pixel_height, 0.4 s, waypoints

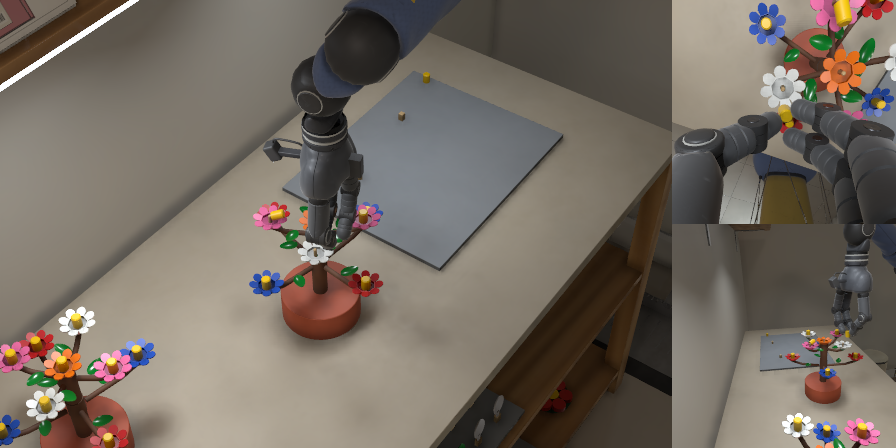R -39 1132 1112, 1 100 2, 31 -2 95, 3, tips 0 -13 177, 15 16 179, -15 10 177. Base. Camera 1390, -2 71 70, 100 3 0

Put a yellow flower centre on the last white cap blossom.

R317235246500500500497t500503499i500496499m500501500 B500500500
